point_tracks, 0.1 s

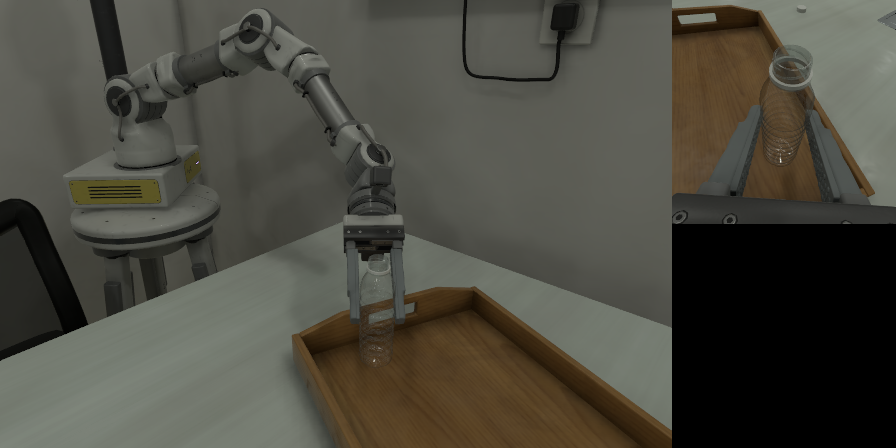R 50 108 543, -1 80 -60, -100 1 2, 42. Camera 425, -2 -92 -40
0: (371.9, 231.5, 0.615)
1: (401.8, 311.5, 0.542)
2: (350.6, 311.6, 0.544)

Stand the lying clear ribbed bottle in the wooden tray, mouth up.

0: (371.9, 237.4, 0.618)
1: (400.8, 317.7, 0.546)
2: (351.3, 317.8, 0.547)
